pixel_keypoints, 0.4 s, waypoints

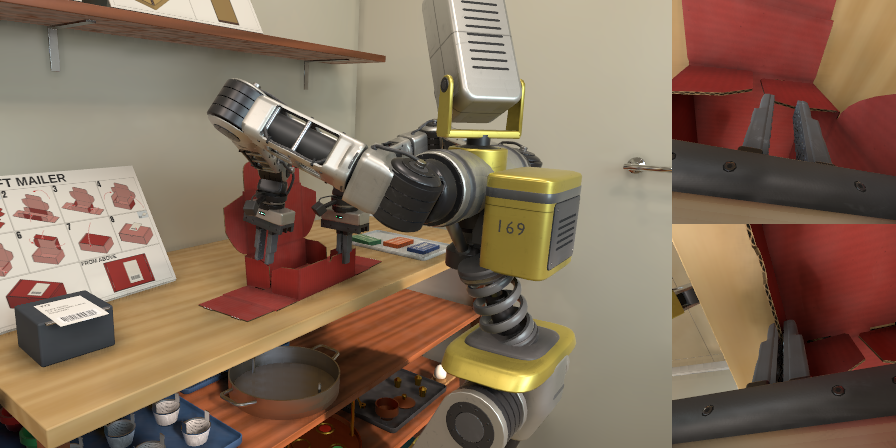R 19 83 1280, -3 97 22, -82 -15 55, 3. L -163 74 1187, -15 95 29, -80 -29 53, 20. Base. Camera 1274, 3 -98 -21

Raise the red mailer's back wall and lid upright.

R508483502508554503504553500 L436475498425547496435554499 B500500500
